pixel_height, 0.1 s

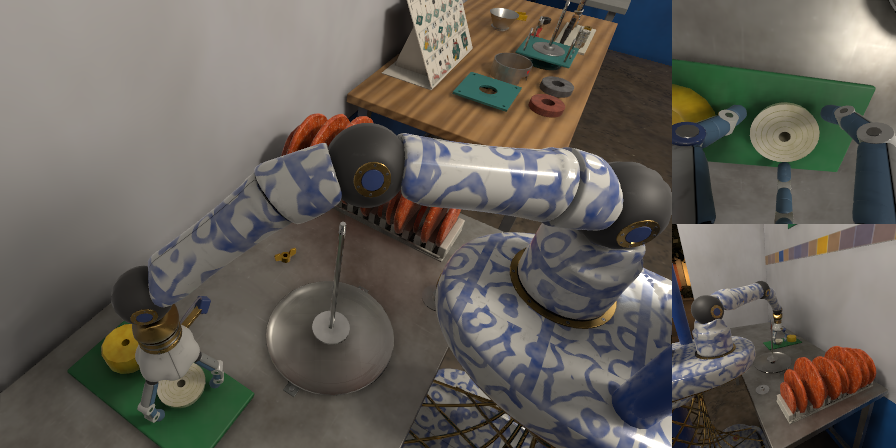R -211 726 324, 1 100 -1, 58 -1 -81, 93, tips 0 -55 146, 47 27 147, -47 27 147. Base. Camera 767, 5 71 70, 100 -7 0

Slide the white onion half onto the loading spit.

R179382041500500500494t500505500i497498499m503499499 B500500500
